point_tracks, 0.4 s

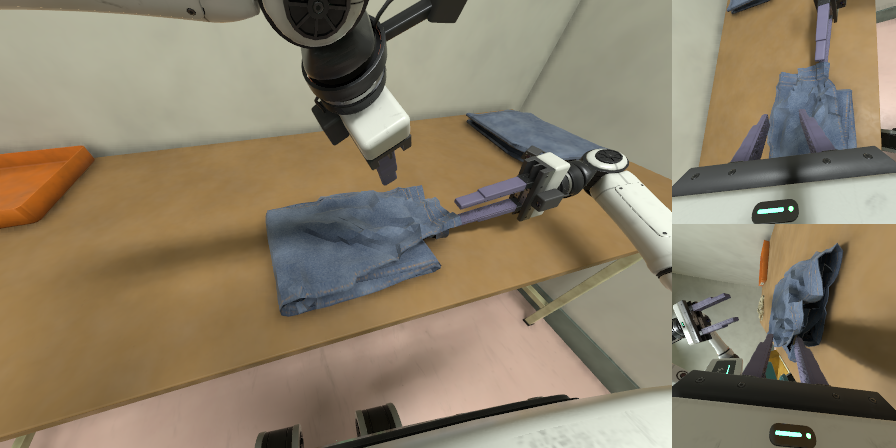R 254 -26 452, -95 30 9, 27 64 72, 40. L 68 -102 364, 32 17 93, 44 85 -30, 56. Base. Head -10 46. Camera 1186, 0 -69 -72
0: (521.5, 191.5, 0.442)
1: (462.9, 199.7, 0.430)
2: (458.9, 220.0, 0.474)
10: (361.3, 114.1, 0.252)
11: (388.9, 178.4, 0.352)
12: (365.7, 142.9, 0.376)
base: (0.000, 0.000, 0.000)
head: (-0.174, 0.803)

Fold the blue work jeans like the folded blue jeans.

0: (535.9, 185.6, 0.437)
1: (478.6, 184.1, 0.412)
2: (469.4, 220.8, 0.487)
10: (361.4, 114.0, 0.252)
11: (388.9, 178.4, 0.352)
12: (365.7, 142.8, 0.375)
base: (0.000, 0.000, 0.001)
